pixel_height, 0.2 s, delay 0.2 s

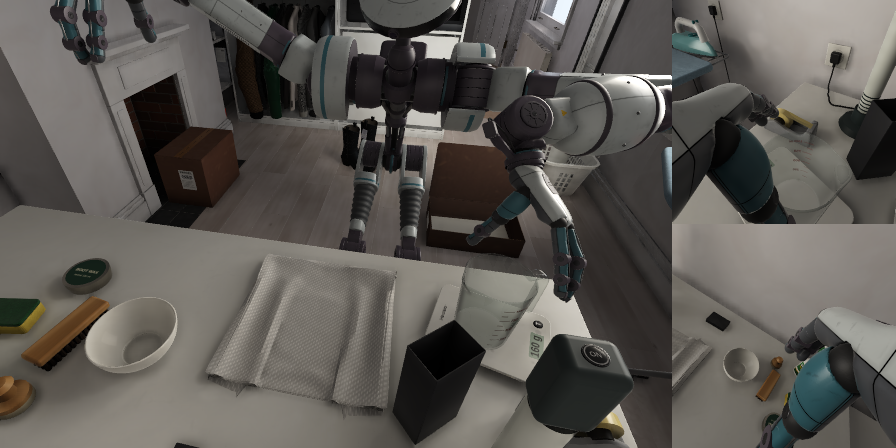R -346 126 647, 0 100 0, -19 0 -98, 119, tips 21 -14 152, 30 130 154, 6 130 155. L 308 433 458, -40 85 -34, -62 2 79, 119, tips 8 22 147, 32 -148 145, 6 -152 150. Camera 613, 1 61 79, 100 -1 0

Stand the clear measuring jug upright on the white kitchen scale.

R121040487 L530224249500500500500t500501500i500500500m500500500
